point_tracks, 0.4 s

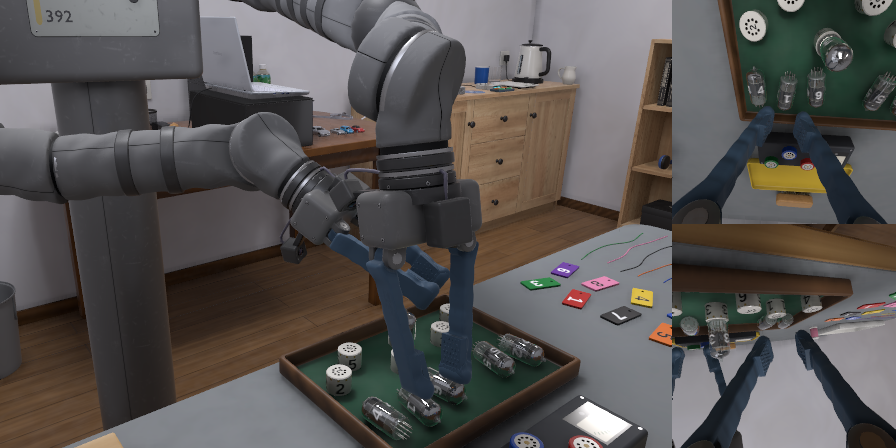R 102 67 641, 77 61 -18, 43 -30 85, 29. L 87 128 500, 12 99 13, 86 -16 48, 25. Camera 346, 1 -94 -34
0: (343.0, 217.6, 0.662)
1: (420.1, 291.7, 0.620)
2: (433.0, 274.8, 0.662)
10: (421.5, 234.4, 0.484)
11: (454.7, 363.1, 0.511)
12: (414.2, 378.1, 0.489)

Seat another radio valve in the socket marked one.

0: (355.8, 236.7, 0.660)
1: (433.3, 312.8, 0.616)
2: (446.5, 294.5, 0.657)
10: (420.4, 243.9, 0.489)
11: (453.8, 371.7, 0.513)
12: (413.8, 386.9, 0.491)
